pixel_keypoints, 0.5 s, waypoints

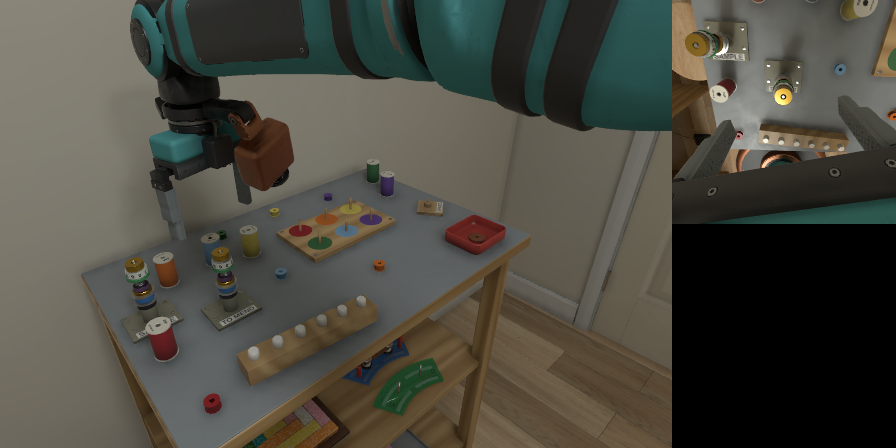R -171 -17 601, 3 87 50, 57 -42 71, 110. Camera 456, -3 -87 -50

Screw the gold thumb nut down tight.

R353299456331464458406411464
